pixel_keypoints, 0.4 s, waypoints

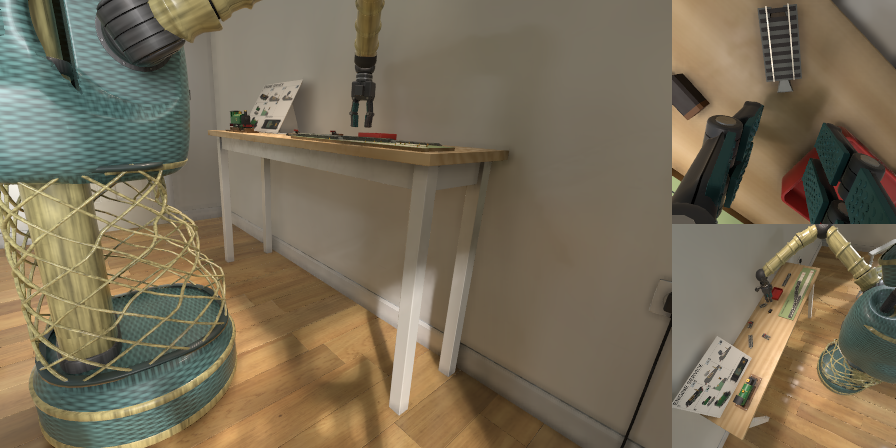R 99 -397 1267, -5 96 28, 90 16 -41, 44. Base. Camera 855, 4 -96 -29

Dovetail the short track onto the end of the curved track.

R527301537517348529533349545 B500500501
